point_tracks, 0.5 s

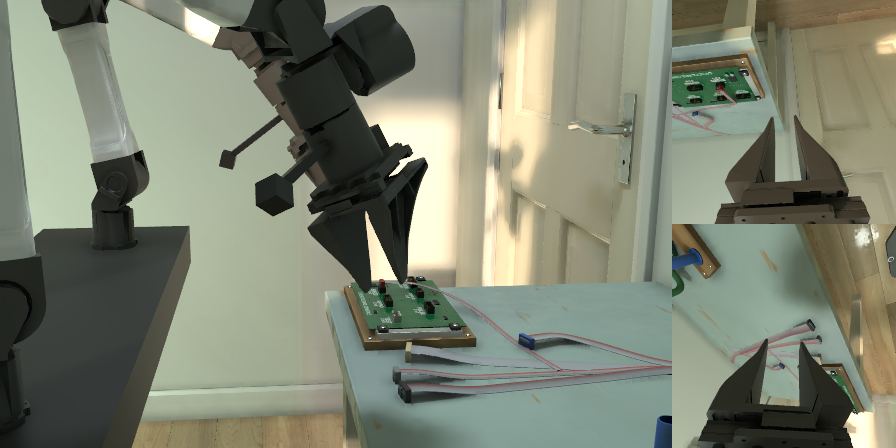R 40 46 728, 46 85 25, -78 24 58, 37. L -16 -51 1208, 61 77 20, -7 -20 98, 23. Camera 348, 0 -98 -21
0: (318.1, 158.8, 0.697)
1: (405.5, 267.5, 0.711)
2: (354.7, 280.5, 0.744)
10: (274.7, 126.3, 1.184)
11: (323.7, 187.2, 1.229)
12: (325.4, 191.7, 1.187)

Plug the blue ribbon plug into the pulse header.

0: (388.5, 188.2, 0.772)
1: (468.6, 280.6, 0.795)
2: (427.6, 279.8, 0.840)
10: (274.2, 126.9, 1.184)
11: (323.0, 188.0, 1.229)
12: (324.6, 192.5, 1.187)
